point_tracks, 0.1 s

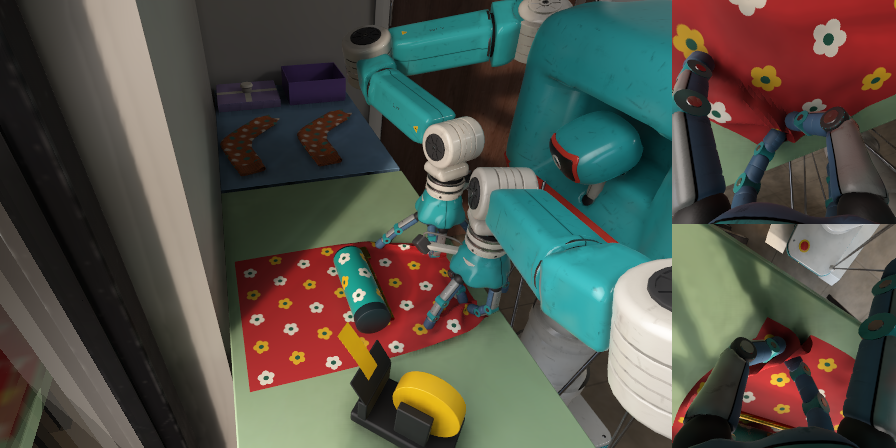R 175 46 777, -1 79 61, 0 61 -79, 0, tips 0 -7 123, 93 0 111, 0 6 123, -96 0 108. L 209 128 679, 0 78 63, -48 -55 68, 5, tips 0 11 120, 77 0 121, 0 -8 118, -76 0 122. Camera 528, 1 -79 -62
0: (442.1, 193.2, 0.704)
1: (430.5, 244.9, 0.785)
2: (432.5, 252.2, 0.769)
3: (0.000, -0.007, 0.123)
4: (0.093, 0.000, 0.111)
5: (0.000, 0.006, 0.123)
6: (-0.096, 0.000, 0.108)
10: (484.1, 247.3, 0.603)
11: (461.8, 298.2, 0.687)
12: (472.8, 309.1, 0.670)
13: (0.000, 0.011, 0.120)
14: (0.077, 0.000, 0.121)
15: (0.000, -0.008, 0.118)
16: (-0.076, 0.000, 0.122)

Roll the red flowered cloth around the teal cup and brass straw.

0: (441.7, 194.4, 0.706)
1: (430.3, 245.8, 0.787)
2: (432.3, 253.0, 0.771)
3: (0.000, -0.005, 0.123)
4: (0.096, 0.000, 0.108)
5: (0.000, 0.001, 0.124)
10: (483.9, 247.7, 0.603)
11: (462.5, 299.3, 0.686)
12: (472.1, 308.7, 0.671)
13: (0.000, 0.009, 0.120)
14: (0.075, 0.000, 0.122)
15: (0.000, -0.006, 0.118)
16: (-0.075, 0.000, 0.122)
